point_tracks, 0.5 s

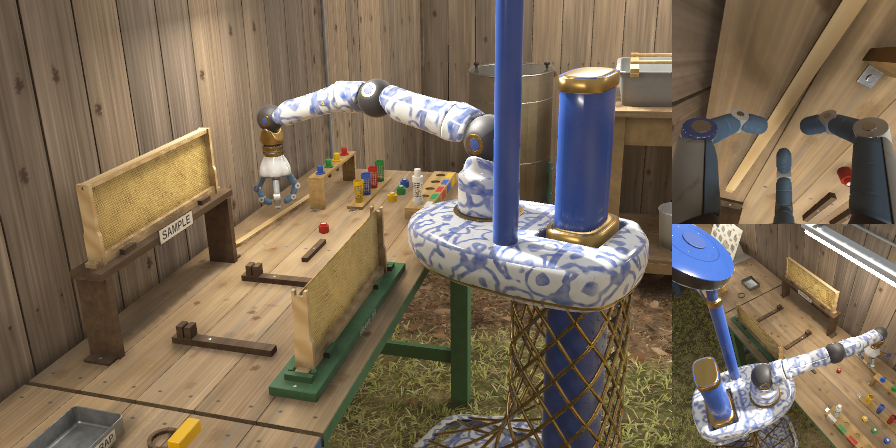R -164 -53 2144, 6 94 34, 90 10 -42, 40, tips 0 -28 133, 24 14 132, -24 14 133. Base. Camera 726, -6 -94 -35
0: (273.6, 163.7, 2.104)
1: (268.2, 203.5, 2.157)
2: (286.5, 205.3, 2.132)
3: (0.000, -0.028, 0.133)
4: (0.024, 0.014, 0.132)
5: (-0.024, 0.014, 0.133)
base: (0.000, 0.000, 0.000)

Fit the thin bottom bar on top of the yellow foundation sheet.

0: (273.4, 168.1, 2.112)
1: (268.5, 207.6, 2.166)
2: (286.5, 209.5, 2.140)
3: (0.000, -0.029, 0.133)
